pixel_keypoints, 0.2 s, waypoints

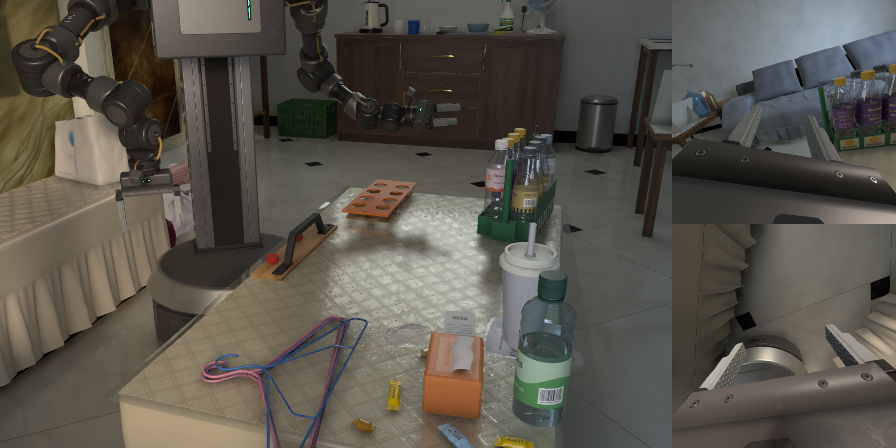R -427 -3 1453, 1 94 34, -96 11 -26, 110. L 374 -346 1972, 92 1 -39, -27 73 -63, 60. Base. Camera 584, -1 -94 -34

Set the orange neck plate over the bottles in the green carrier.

R310422500 L566349499599362497605335492
